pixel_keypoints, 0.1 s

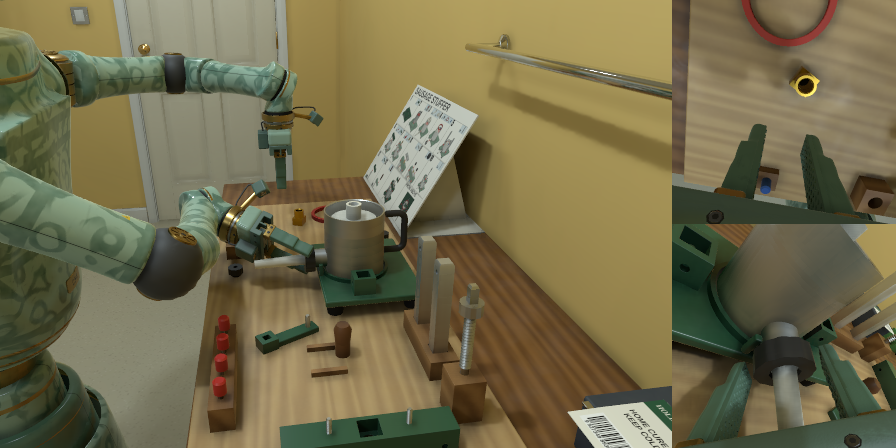R -55 60 920, 90 41 -15, 8 -51 -86, 57. L -122 -96 1169, 0 92 39, 14 39 -91, 30. Base. Camera 485, -1 -92 -39

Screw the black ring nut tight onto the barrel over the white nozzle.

R408508500467563498468536503 L442354500 B500500500
